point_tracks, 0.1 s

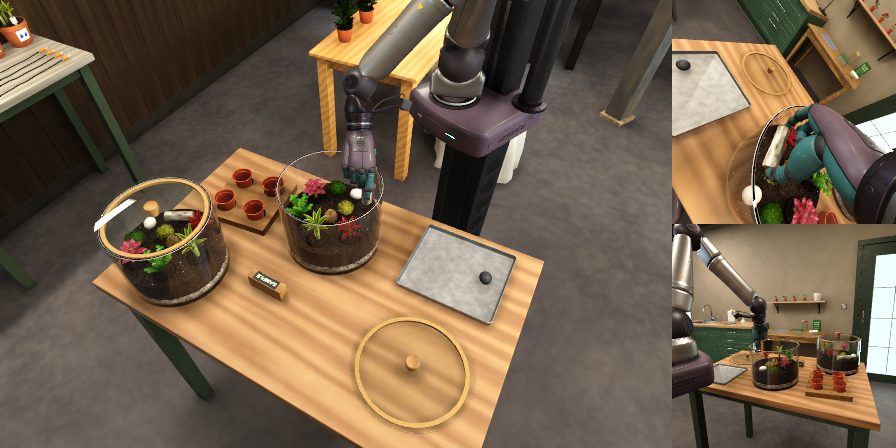R 73 -92 1050, 5 65 76, -4 76 -65, 48, tips 15 4 125, 15 89 126, 6 46 63, -10 43 55, -22 42 51. Base. Camera 930, -4 -66 -75
0: (365.4, 145.8, 0.959)
1: (365.1, 175.2, 1.072)
2: (365.3, 195.1, 1.028)
3: (0.015, 0.004, 0.125)
4: (0.015, 0.089, 0.126)
5: (0.006, 0.046, 0.063)
6: (-0.010, 0.043, 0.055)
7: (-0.022, 0.042, 0.051)
base: (0.000, 0.000, 0.000)

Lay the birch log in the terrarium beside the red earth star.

0: (365.1, 161.7, 0.993)
1: (364.8, 190.7, 1.101)
2: (365.0, 206.1, 1.067)
3: (0.016, 0.014, 0.125)
4: (0.015, 0.079, 0.126)
5: (0.006, 0.045, 0.063)
6: (-0.011, 0.044, 0.055)
7: (-0.022, 0.042, 0.050)
